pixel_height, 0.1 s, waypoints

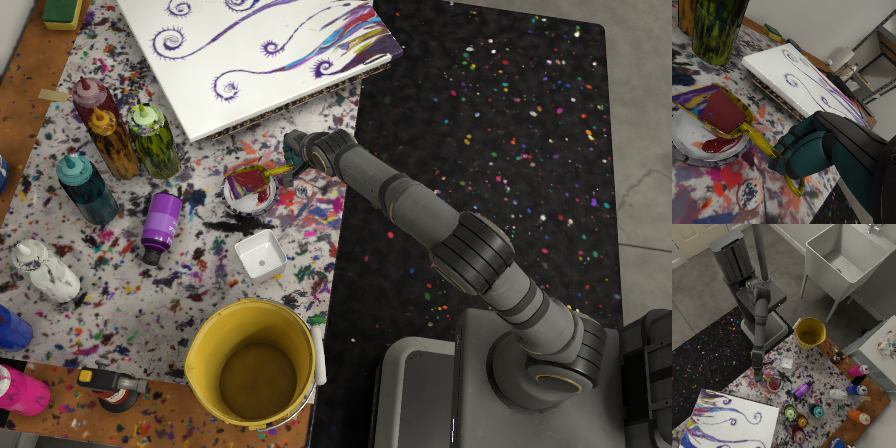R -17 1052 601, -10 99 -5, -40 1 91, 6, tips 12 28 104, 17 47 105, 3 47 105. Camera 1116, 6 91 41, 100 -6 0

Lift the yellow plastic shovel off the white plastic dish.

R292163064500500500494t502515495i500490497m500496498
